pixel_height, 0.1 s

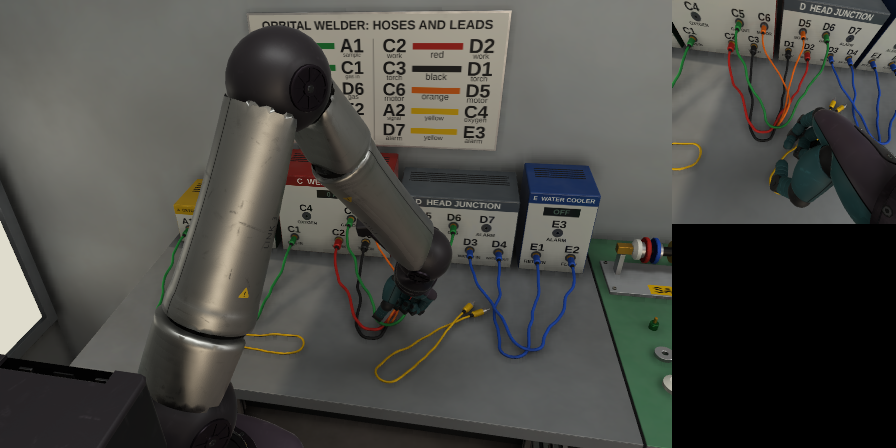R 52 644 734, -45 89 3, 49 22 84, 7, tips 17 31 107, 18 63 108, 7 43 74, -10 40 66, -21 39 60. Base. Camera 761, -3 53 85, 100 5 0

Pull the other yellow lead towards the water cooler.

R394350075518468493501t500499500i499500500m500500500r500500500l500500500 B500500500
